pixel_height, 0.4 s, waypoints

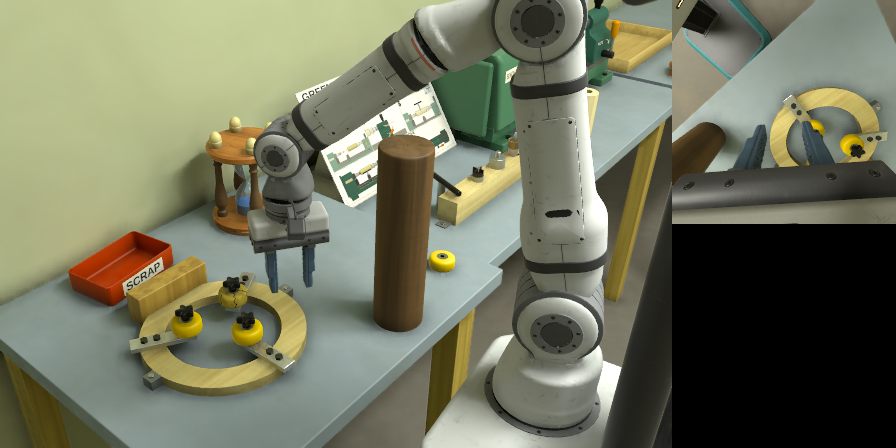R -71 638 886, 0 100 0, -96 0 -28, 42. Base. Camera 837, 0 52 85, 100 0 0

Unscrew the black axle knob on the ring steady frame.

R291279199500500500500 B551498562
